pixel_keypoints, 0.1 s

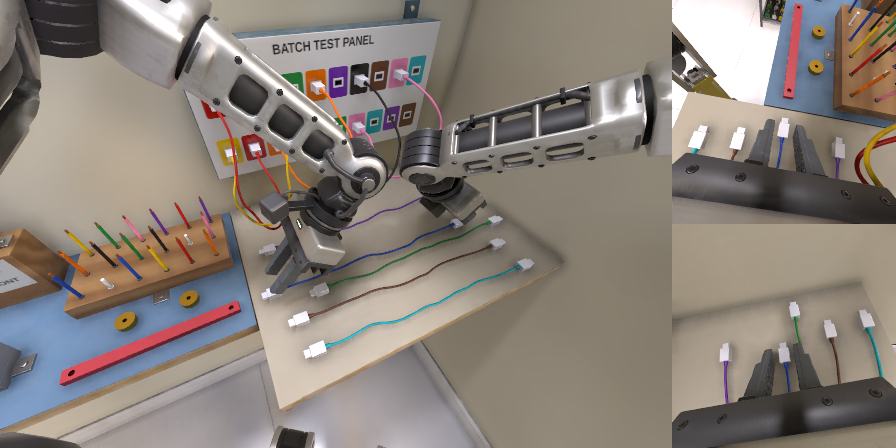R 246 -27 511, 60 31 74, 45 63 -63, 26. L -92 82 403, -57 72 39, -39 -66 65, 26. Base. Head 9 46. Camera 396, 0 -70 -71

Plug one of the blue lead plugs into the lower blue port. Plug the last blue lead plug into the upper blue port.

R602438521614467513630489513 L479493521435561513443594516 B500500500 E499499
